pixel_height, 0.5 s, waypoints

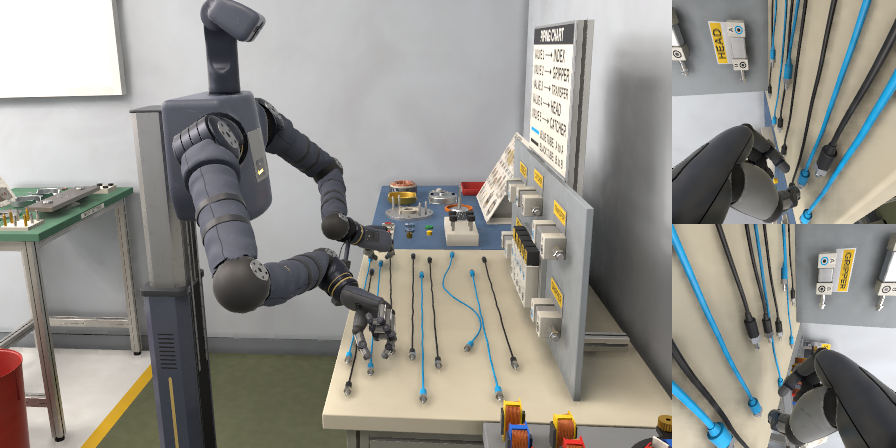R 60 565 1160, -3 64 -77, 99 -7 -9, 8, tips 16 30 124, 16 64 125, 7 43 74, -10 41 65, -21 39 59. L 111 575 1789, 12 63 76, -99 7 9, 8, tips 16 -30 124, 15 -64 125, 7 -42 73, -10 -40 66, -22 -39 59. Base. Camera 604, -1 26 97, 100 3 0

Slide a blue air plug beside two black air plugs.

R430329079500500500499t499500500i500499500m500500500r500499501l500500501 L395245072500501500501t500500500i500500500m499499501r500500500l501500500 B500500500
